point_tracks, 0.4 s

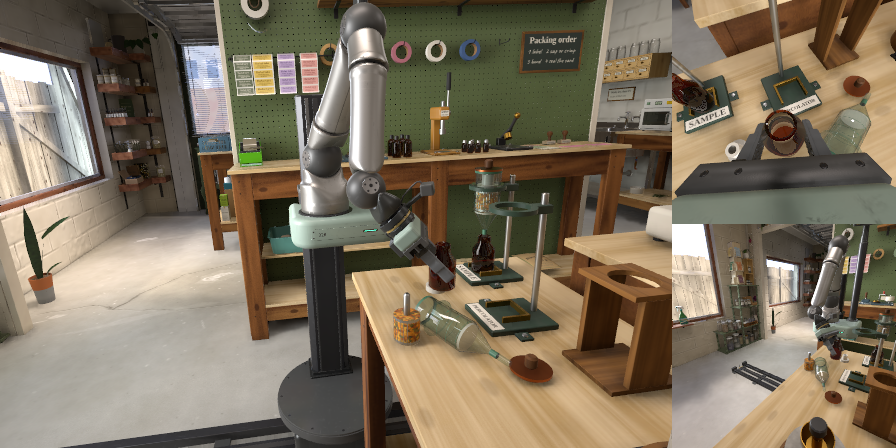R 217 89 746, 71 70 5, -21 28 -94, 50. Base. Camera 394, -5 -96 -27
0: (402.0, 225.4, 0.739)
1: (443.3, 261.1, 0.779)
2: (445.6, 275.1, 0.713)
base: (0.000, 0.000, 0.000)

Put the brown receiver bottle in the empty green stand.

0: (450.7, 232.8, 0.709)
1: (491.8, 270.6, 0.743)
2: (497.9, 283.8, 0.686)
